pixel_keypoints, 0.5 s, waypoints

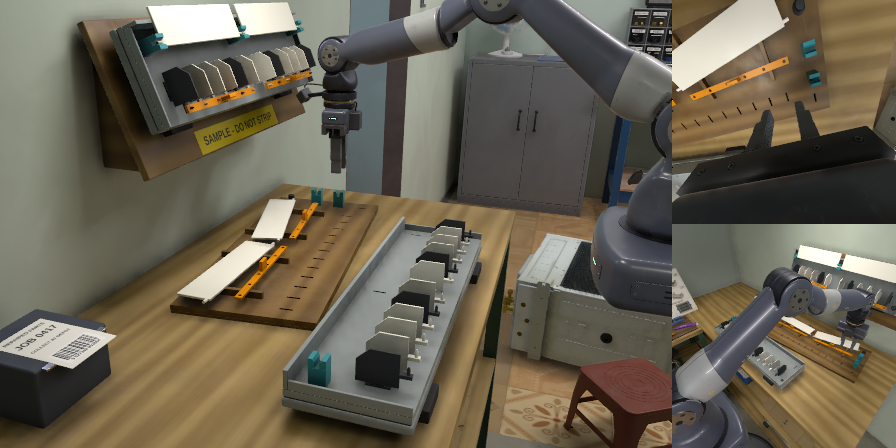R 5 -123 1334, -1 94 34, 23 -33 92, 33. Base. Camera 467, 2 -94 -34

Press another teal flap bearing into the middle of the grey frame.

R502352558500437558504428556
